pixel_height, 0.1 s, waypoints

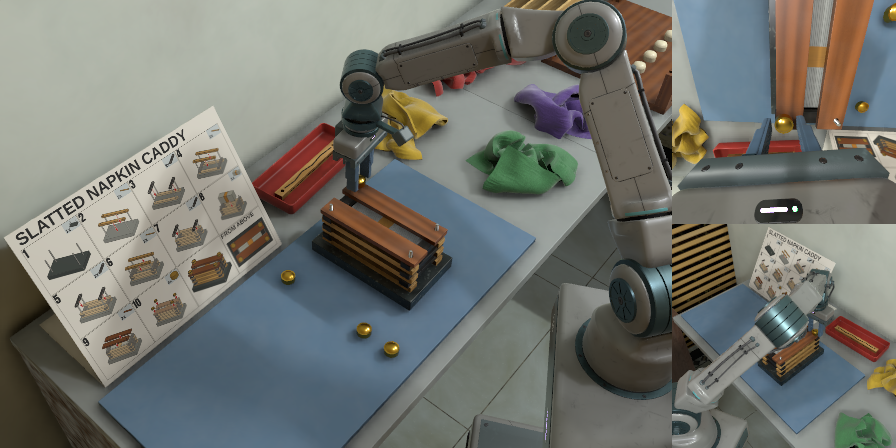R 40 949 1005, -1 100 -1, -55 -1 -84, 35. Base. Camera 1091, 0 73 68, 100 0 0

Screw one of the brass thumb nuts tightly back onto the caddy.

R358177142499566500465 B500500500
